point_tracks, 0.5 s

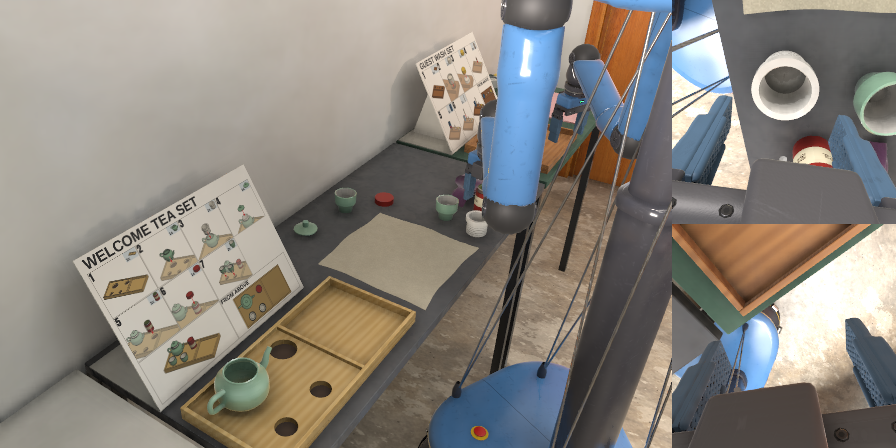R 666 -263 1806, -1 82 57, 86 -29 43, 94. L 363 -57 1539, -1 84 54, -66 -41 63, 80. Base. Camera 863, 1 -84 -54
0: (574.7, 93.2, 1.737)
1: (551.3, 136.7, 1.782)
2: (578.9, 127.8, 1.830)
10: (489.4, 156.0, 1.475)
11: (466.3, 192.2, 1.571)
12: (498.9, 207.9, 1.508)
base: (0.000, 0.000, 0.000)

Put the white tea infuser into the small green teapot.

0: (574.7, 93.2, 1.738)
1: (551.2, 136.7, 1.782)
2: (578.8, 127.8, 1.831)
10: (487.1, 161.8, 1.478)
11: (464.5, 197.6, 1.574)
12: (497.0, 213.4, 1.511)
